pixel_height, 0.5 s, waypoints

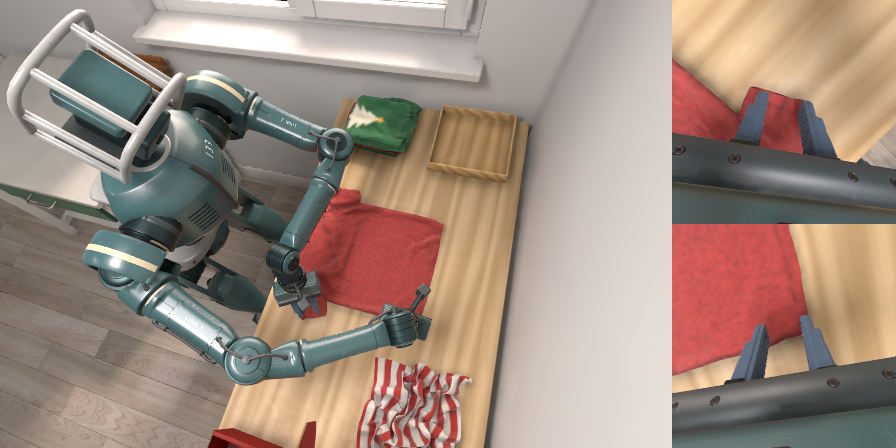R 43 1004 208, 14 94 31, 92 0 -39, 34. L -218 1000 229, 10 93 -36, -97 1 -23, 34. Base. Camera 1045, -13 89 43, 99 14 0

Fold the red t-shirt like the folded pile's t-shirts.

R408315040499489501500 L307310043500503500500 B500500500
